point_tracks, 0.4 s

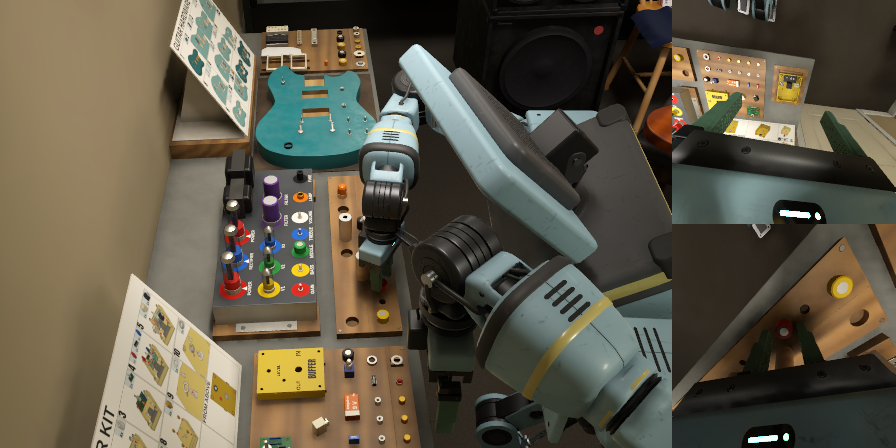R 92 109 1445, 3 74 67, -47 60 -64, 36. L 127 189 861, 2 74 67, -5 67 -74, 110. Base. Camera 1081, -2 -74 -67
0: (381.3, 233.6, 1.365)
1: (386.2, 268.0, 1.463)
2: (374.3, 285.9, 1.428)
10: (448.9, 314.6, 0.780)
11: (444.0, 427.1, 0.813)
12: (437.1, 337.1, 0.909)
base: (0.000, 0.000, 0.000)

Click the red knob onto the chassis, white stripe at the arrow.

0: (381.4, 238.9, 1.374)
1: (386.1, 272.7, 1.473)
2: (374.3, 290.5, 1.437)
10: (449.0, 314.7, 0.780)
11: (444.0, 427.2, 0.813)
12: (437.1, 337.2, 0.909)
